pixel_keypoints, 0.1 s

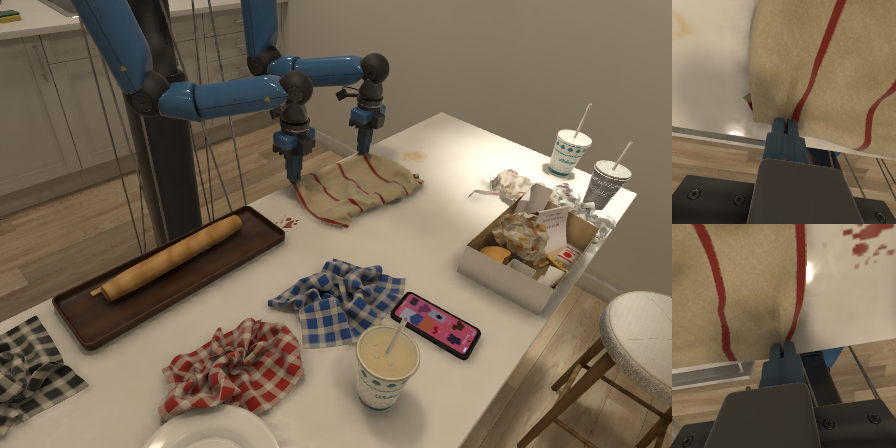R -106 -122 1086, -8 78 62, -68 41 -61, 2. L 77 -215 1229, -9 78 62, -68 41 -61, 2. Base. Camera 1560, 9 -77 -63

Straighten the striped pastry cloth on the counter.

R460348480462414477458417481 L534313484528376485531374481 B500500500
